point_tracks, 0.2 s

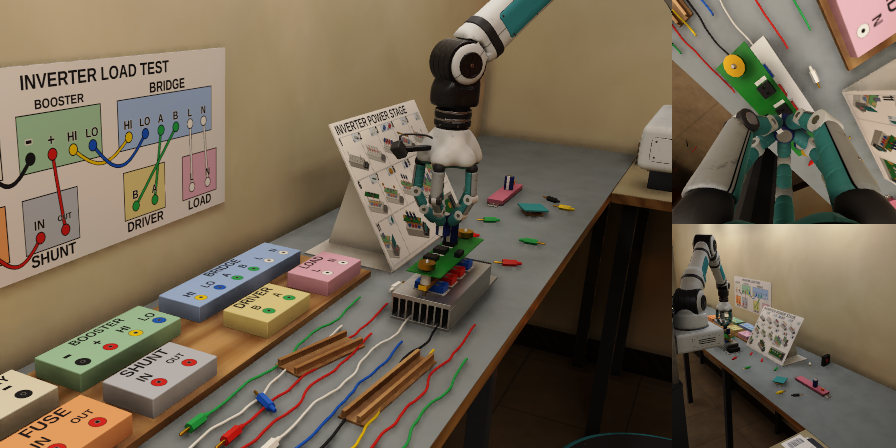R 181 -15 1290, -4 95 31, 46 -26 85, 19, tips 0 -16 146, 16 -5 146, 10 15 146, -10 15 147, -16 -5 146. Base. Camera 523, 5 -95 -30
0: (449.4, 143.4, 1.252)
1: (439.2, 216.8, 1.273)
2: (447.1, 211.1, 1.306)
3: (0.000, -0.016, 0.146)
4: (0.016, -0.005, 0.146)
5: (0.010, 0.015, 0.146)
6: (-0.010, 0.015, 0.147)
7: (-0.016, -0.005, 0.146)
base: (0.000, 0.000, 0.000)

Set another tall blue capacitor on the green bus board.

0: (448.1, 150.3, 1.255)
1: (439.1, 222.3, 1.281)
2: (444.0, 218.8, 1.302)
3: (0.000, -0.002, 0.138)
4: (-0.004, 0.002, 0.133)
5: (-0.002, -0.004, 0.134)
6: (0.002, -0.004, 0.134)
7: (0.002, 0.002, 0.135)
